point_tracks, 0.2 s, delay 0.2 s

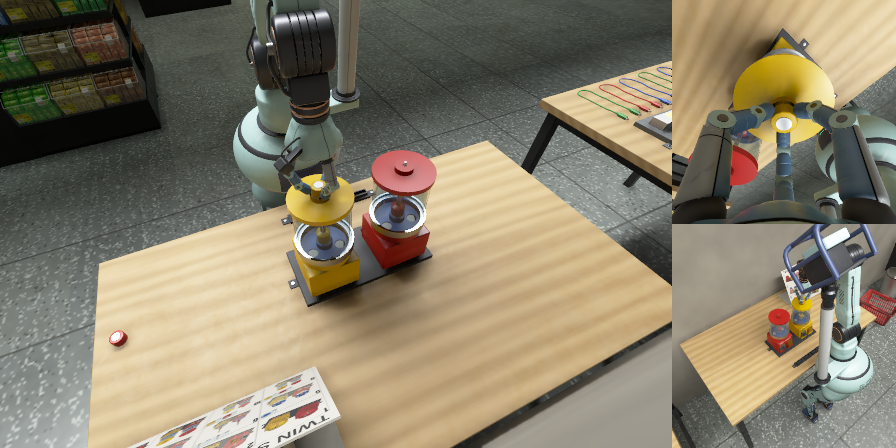R -33 -71 616, 4 65 76, -55 -62 56, 26, tips 0 -21 146, 18 10 146, -19 10 146. Base. Camera 718, -3 -65 -76
0: (311.8, 130.5, 0.526)
1: (324.1, 192.6, 0.603)
2: (311.4, 179.0, 0.629)
3: (0.000, -0.021, 0.146)
4: (0.018, 0.010, 0.146)
5: (-0.019, 0.010, 0.146)
base: (0.000, 0.000, 0.000)

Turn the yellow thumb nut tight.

0: (311.6, 129.6, 0.525)
1: (323.2, 193.1, 0.600)
2: (311.9, 177.3, 0.630)
3: (0.000, -0.024, 0.146)
4: (0.020, 0.012, 0.146)
5: (-0.020, 0.010, 0.145)
